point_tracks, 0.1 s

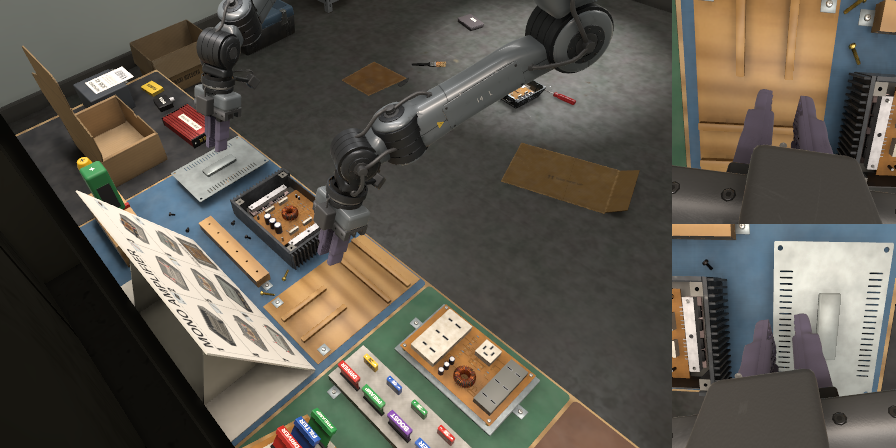R -265 -180 1166, -14 84 53, -80 -41 44, 18. L -10 52 959, -20 77 61, -58 -59 56, 20. Base. Camera 868, -7 -66 -75
0: (217.0, 89.9, 1.102)
1: (221.7, 145.2, 1.158)
2: (209.8, 139.3, 1.174)
10: (342.8, 199.3, 0.886)
11: (323.2, 244.9, 0.970)
12: (335.7, 258.4, 0.948)
base: (0.000, 0.000, 0.000)

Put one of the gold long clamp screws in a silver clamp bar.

0: (216.7, 89.8, 1.102)
1: (221.3, 145.1, 1.158)
2: (209.4, 139.2, 1.174)
10: (313.1, 209.4, 0.909)
11: (299.5, 254.2, 0.994)
12: (314.7, 266.0, 0.973)
